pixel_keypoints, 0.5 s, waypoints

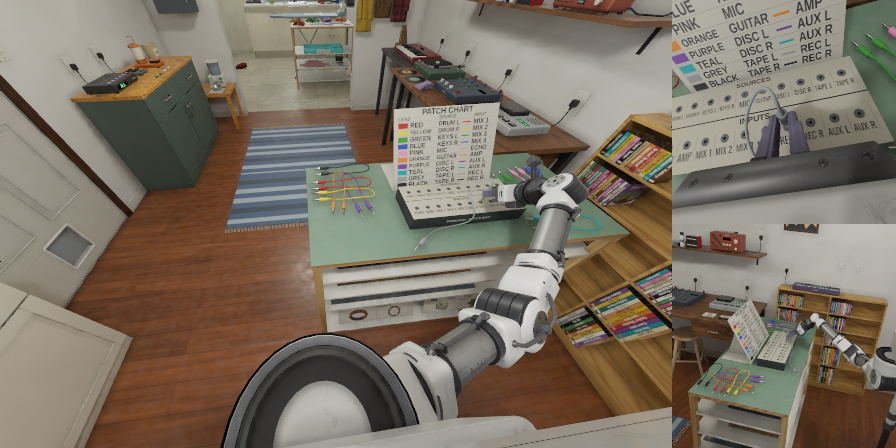R 514 -103 750, -11 -11 99, 99 -10 10, 13. Base. Camera 1357, 0 -66 -75

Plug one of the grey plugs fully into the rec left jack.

R682457514647457513652457511 B500500500
